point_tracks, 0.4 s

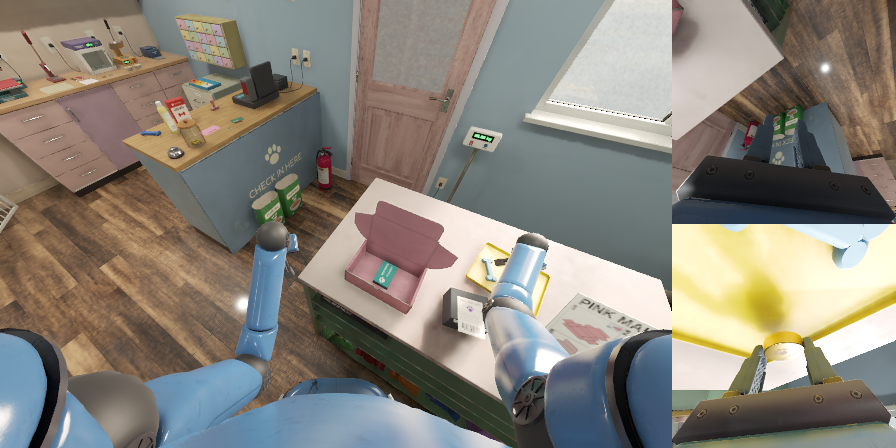R 718 162 847, 53 44 73, -24 -74 62, 52. L -170 90 757, -7 27 96, -98 15 -12, 30. Base. Head 0 50. Camera 1658, 0 -64 -77
0: (527.7, 255.3, 0.760)
1: (532.2, 274.3, 0.825)
2: (517.6, 257.8, 0.870)
10: (279.0, 243.1, 0.642)
11: (277.4, 250.7, 0.754)
12: (292.2, 248.3, 0.760)
base: (0.000, 0.000, 0.000)
head: (0.002, 0.872)

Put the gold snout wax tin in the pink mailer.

0: (526.0, 259.3, 0.700)
1: (528.5, 274.5, 0.777)
2: (510.4, 259.1, 0.816)
10: (278.7, 243.2, 0.642)
11: (277.3, 250.8, 0.754)
12: (292.0, 248.4, 0.760)
head: (0.003, 0.872)
